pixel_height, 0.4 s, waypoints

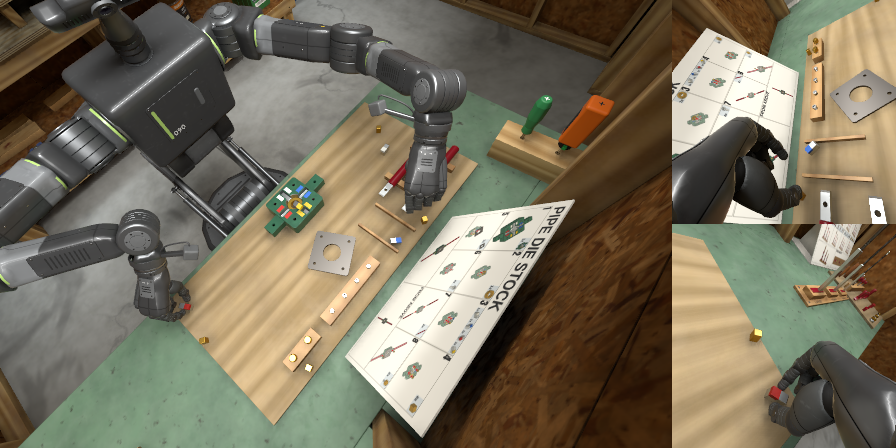R -430 706 122, 0 100 0, -17 0 -99, 8, tips 15 29 124, 15 62 126, 7 43 74, -10 40 66, -21 39 59. L 100 612 325, 0 100 0, 17 0 99, 22, tips 15 -21 125, 15 -72 126, 6 -44 75, -10 -40 67, -22 -39 60. Base. Camera 742, -9 91 40, 99 10 0

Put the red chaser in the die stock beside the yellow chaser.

R182305035501502500492t500506500i501492500m500500500l500500500 L410197129500500500501t500500500i499500500m500500500r500500500l501500501 B500500500
